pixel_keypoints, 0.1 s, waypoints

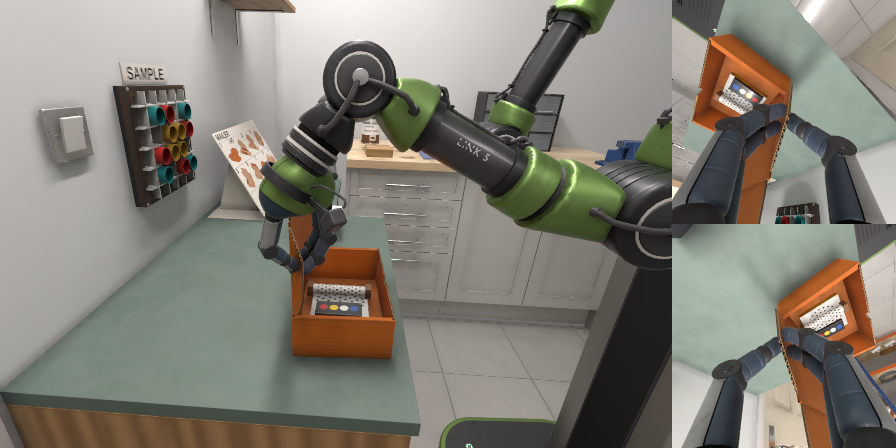R -48 -68 766, -6 99 14, 86 12 -50, 0, tips 0 -7 145, 12 5 145, -12 9 147. L -51 50 475, -6 80 59, -86 26 -43, 0, tips 0 8 144, 12 -5 145, -12 -8 147. Base. Camera 1240, 3 -93 -38

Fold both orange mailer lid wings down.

R486368495478451496485453493t500521488i500486493m500481491 L473437509463555505475548510t500481489i500512493m500519491 B500500500
